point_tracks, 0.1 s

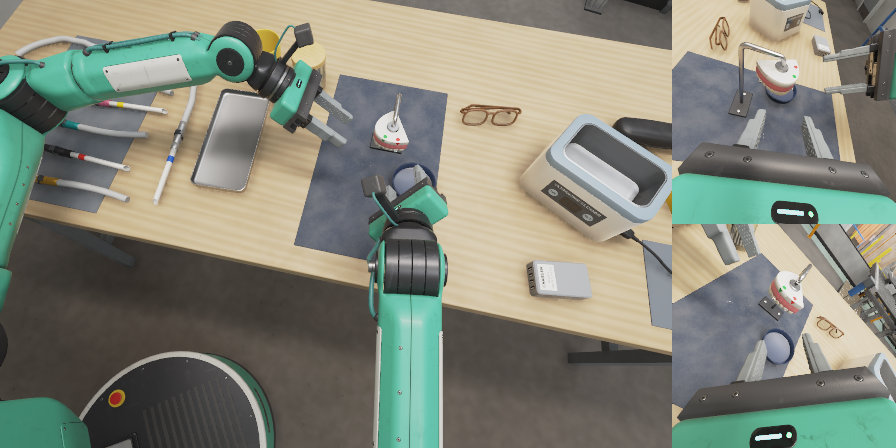R 116 -68 601, 12 -59 80, 70 -52 -49, 50. L 10 -171 637, 78 45 43, -20 84 -50, 50. Camera 1461, 2 -37 -93
0: (406.1, 224.7, 0.505)
1: (387.5, 194.1, 0.618)
2: (420.6, 170.3, 0.583)
10: (283.7, 86.3, 0.585)
11: (336.4, 141.8, 0.619)
12: (344.1, 114.1, 0.654)

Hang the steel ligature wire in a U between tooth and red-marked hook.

0: (406.1, 224.7, 0.505)
1: (387.5, 194.2, 0.618)
2: (420.5, 170.4, 0.584)
10: (285.0, 85.3, 0.587)
11: (335.9, 142.0, 0.623)
12: (344.5, 114.2, 0.657)
